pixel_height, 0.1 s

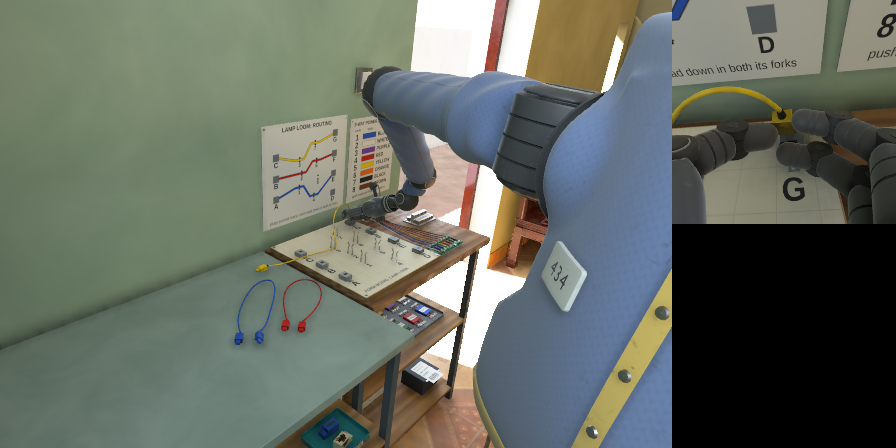R 80 626 1545, -65 47 59, 72 14 68, 4, tips 0 -17 160, 15 16 161, -15 4 157. Base. Camera 684, 2 40 92, 100 -5 0

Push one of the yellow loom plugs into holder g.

R349214059494498515496t500507495i500490495m500500500 B500500500
